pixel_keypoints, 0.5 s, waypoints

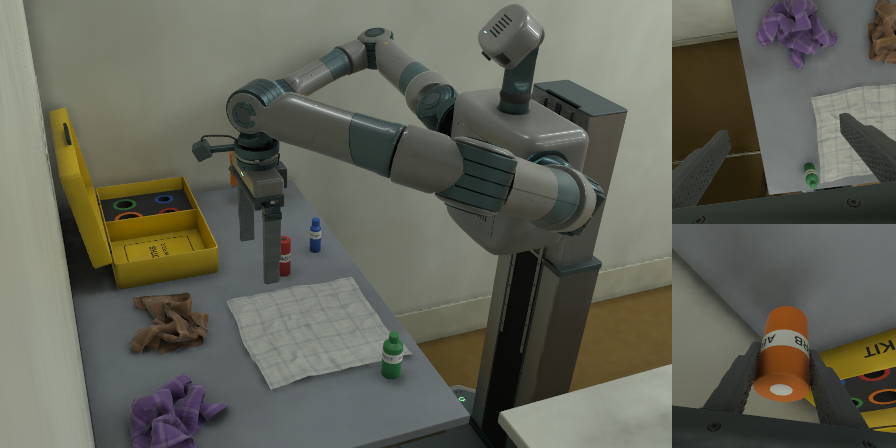R -281 -173 2137, -50 66 56, -32 46 -83, 53. L -129 49 1235, -4 87 50, -37 -47 80, 128. Base. Camera 1045, 4 -87 -49

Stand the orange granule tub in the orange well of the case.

R388353465374394464364407466 L420447500409511500435578500 B500500500
